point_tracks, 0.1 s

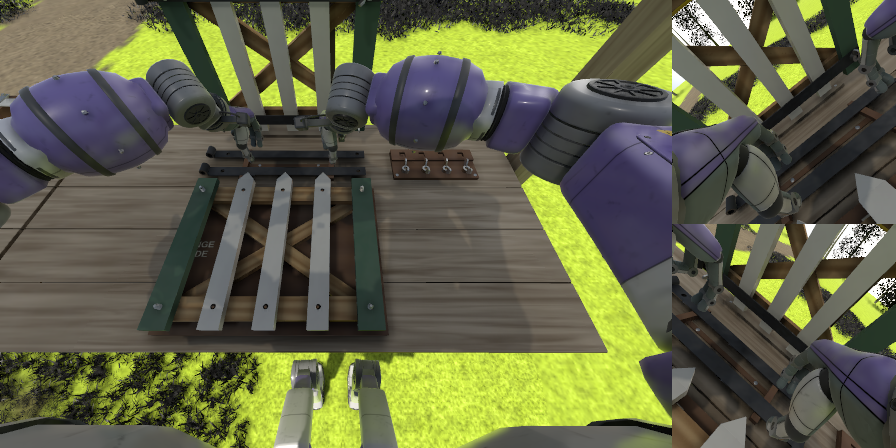R -13 -181 561, -1 50 86, -18 -85 49, 38, tips 15 21 124, 23 73 125, 6 74 125, -10 40 66. L -208 -187 562, 0 50 87, -10 86 -50, 37, tips 15 -21 124, 23 -73 126, 6 -74 125, -10 -40 66. Base. Head 0 60. Camera 1334, 0 -50 -87
0: (329.2, 104.7, 0.458)
1: (331.7, 158.7, 0.547)
2: (327.8, 142.8, 0.576)
3: (0.015, 0.021, 0.124)
4: (0.023, 0.073, 0.125)
5: (0.006, 0.074, 0.125)
6: (-0.010, 0.040, 0.066)
10: (233.4, 102.2, 0.458)
11: (248.8, 156.6, 0.547)
12: (255.4, 140.7, 0.576)
13: (0.015, -0.021, 0.124)
14: (0.023, -0.073, 0.126)
15: (0.006, -0.074, 0.125)
16: (-0.010, -0.040, 0.066)
base: (0.000, 0.000, 0.000)
head: (0.002, 1.052)

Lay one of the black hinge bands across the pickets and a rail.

0: (341.1, 109.5, 0.493)
1: (340.1, 160.1, 0.582)
2: (339.5, 143.9, 0.613)
3: (0.015, 0.019, 0.124)
4: (0.023, 0.075, 0.125)
6: (-0.010, 0.040, 0.067)
10: (251.5, 110.9, 0.498)
11: (263.6, 160.7, 0.587)
12: (267.3, 145.0, 0.617)
13: (0.015, -0.020, 0.124)
14: (0.023, -0.075, 0.125)
16: (-0.011, -0.040, 0.066)
head: (0.002, 1.049)
